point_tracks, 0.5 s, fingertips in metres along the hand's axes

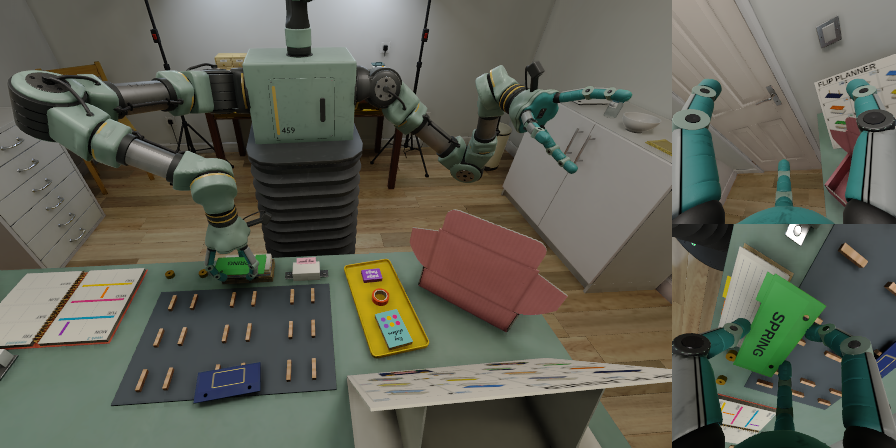R -232 106 729, 0 78 63, 4 63 -78, 64, tips 0 -50 146, 30 18 148, -30 19 148. L 440 -161 562, 29 67 -69, -95 12 -28, 142, tips 0 82 147, 71 -41 147, -71 -41 147. Base. Camera 627, 1 -77 -64
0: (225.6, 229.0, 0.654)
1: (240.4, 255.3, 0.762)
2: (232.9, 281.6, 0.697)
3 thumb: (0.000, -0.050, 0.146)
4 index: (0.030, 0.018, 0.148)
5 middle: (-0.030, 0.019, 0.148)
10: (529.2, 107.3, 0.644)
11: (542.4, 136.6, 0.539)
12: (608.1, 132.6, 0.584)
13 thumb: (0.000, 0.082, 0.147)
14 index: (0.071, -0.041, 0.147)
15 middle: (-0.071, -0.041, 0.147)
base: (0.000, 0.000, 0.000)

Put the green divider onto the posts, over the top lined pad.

0: (232.5, 221.3, 0.692)
1: (244.7, 249.7, 0.794)
2: (240.4, 269.4, 0.741)
3 thumb: (0.000, -0.044, 0.146)
4 index: (0.028, 0.015, 0.147)
5 middle: (-0.028, 0.016, 0.147)
10: (529.2, 107.3, 0.644)
11: (542.3, 136.7, 0.539)
12: (608.1, 132.6, 0.584)
